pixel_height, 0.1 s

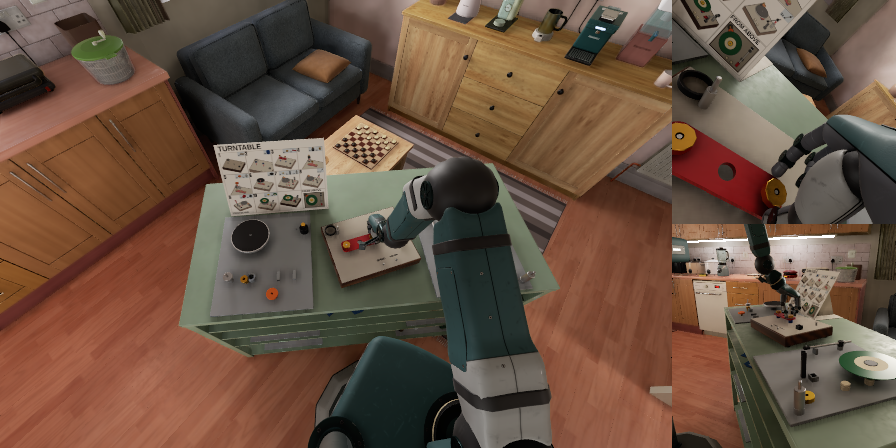R 131 855 484, 0 100 0, -12 0 99, 16, tips 9 27 125, 22 70 125, 7 44 77. Base. Head 32 58. Camera 943, 0 85 53, 100 0 0

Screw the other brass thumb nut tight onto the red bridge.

R372235088500500500489t490508500i510492500m500500500 B500500500 E501500
